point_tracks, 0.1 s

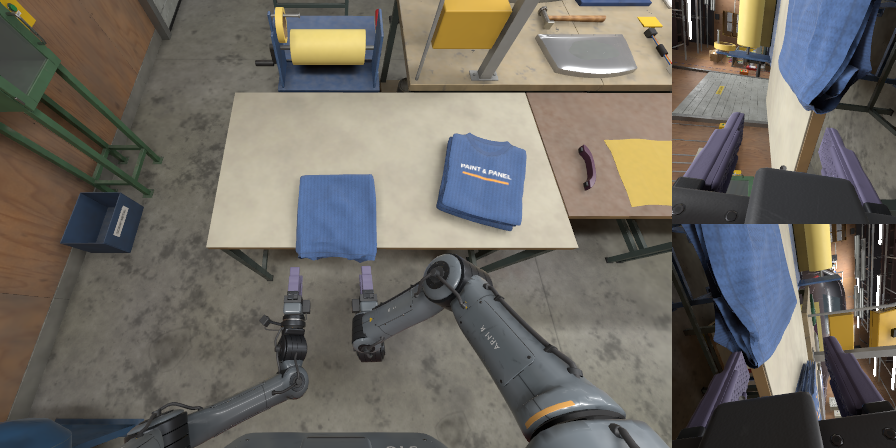R 90 158 819, -2 -87 49, 0 -49 -87, 70. L -123 161 818, -1 -87 49, 0 49 87, 70. Base. Head 0 69. Camera 880, 0 -36 -93
0: (367.0, 313.3, 0.760)
1: (362.6, 277.9, 0.858)
2: (365.3, 268.5, 0.780)
10: (293.1, 314.6, 0.759)
11: (297.3, 278.9, 0.857)
12: (293.5, 269.7, 0.778)
base: (0.000, 0.000, 0.000)
head: (0.000, 1.201)

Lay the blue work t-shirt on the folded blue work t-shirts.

0: (366.6, 313.5, 0.778)
1: (362.3, 278.9, 0.877)
2: (364.9, 269.8, 0.799)
10: (294.1, 314.8, 0.778)
11: (298.2, 279.8, 0.876)
12: (294.5, 271.0, 0.797)
